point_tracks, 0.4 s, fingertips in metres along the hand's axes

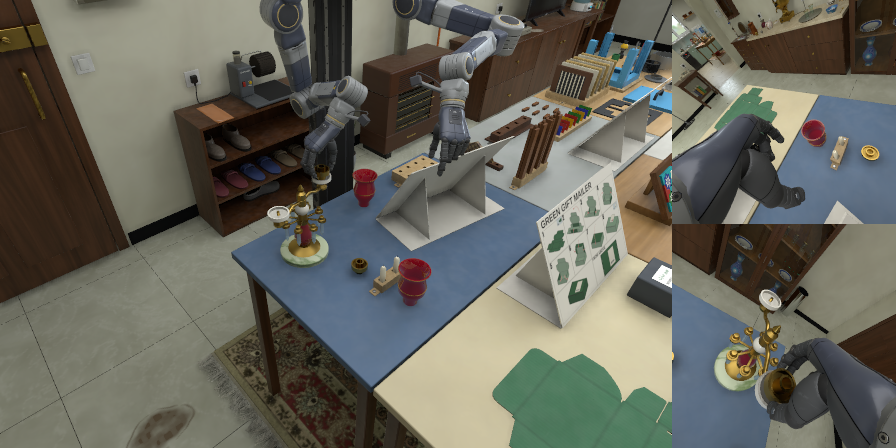R -44 -159 1278, 0 78 62, -84 33 -42, 44, tips 15 16 124, 24 75 125, 6 75 126, -10 43 56, -22 41 51. L 257 -158 1113, -17 78 60, -8 -62 78, 48, tips 15 -4 124, 15 -89 125, 6 -44 74, -10 -40 66, -21 -40 59. Base. Camera 917, 0 -78 -63
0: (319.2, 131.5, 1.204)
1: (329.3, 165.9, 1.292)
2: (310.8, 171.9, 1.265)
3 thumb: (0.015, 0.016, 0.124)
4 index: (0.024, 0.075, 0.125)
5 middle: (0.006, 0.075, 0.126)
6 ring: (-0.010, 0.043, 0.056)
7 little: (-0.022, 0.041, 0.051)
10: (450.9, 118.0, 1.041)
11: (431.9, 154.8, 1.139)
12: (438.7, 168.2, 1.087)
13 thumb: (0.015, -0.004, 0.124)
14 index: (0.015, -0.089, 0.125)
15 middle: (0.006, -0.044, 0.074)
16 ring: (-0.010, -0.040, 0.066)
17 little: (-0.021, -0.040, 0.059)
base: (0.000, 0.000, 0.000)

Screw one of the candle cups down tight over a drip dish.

0: (318.9, 131.9, 1.204)
1: (329.8, 164.5, 1.300)
2: (309.8, 173.9, 1.259)
3 thumb: (0.015, 0.008, 0.124)
4 index: (0.024, 0.085, 0.125)
5 middle: (0.006, 0.085, 0.126)
6 ring: (-0.010, 0.042, 0.058)
7 little: (-0.022, 0.040, 0.053)
10: (450.9, 118.1, 1.041)
11: (431.8, 154.8, 1.140)
12: (438.7, 168.3, 1.086)
13 thumb: (0.015, -0.003, 0.124)
15 middle: (0.006, -0.044, 0.073)
16 ring: (-0.010, -0.040, 0.065)
